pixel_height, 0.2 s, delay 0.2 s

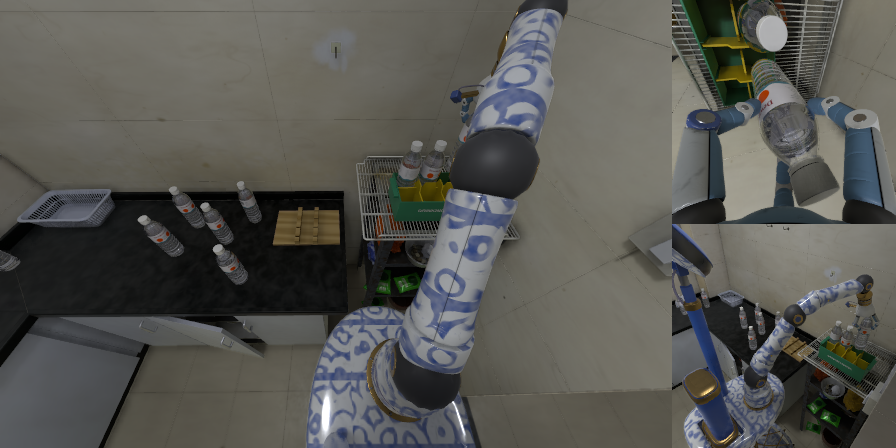R 390 319 595, 17 93 31, 46 -36 81, 57, tips 0 -37 146, 33 19 146, -30 17 146. Base. Head 0 52. Camera 849, 0 79 62, 100 0 0

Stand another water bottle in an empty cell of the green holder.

R469135502496500501485t500510497i485493496m514495496 B500500500 E499500
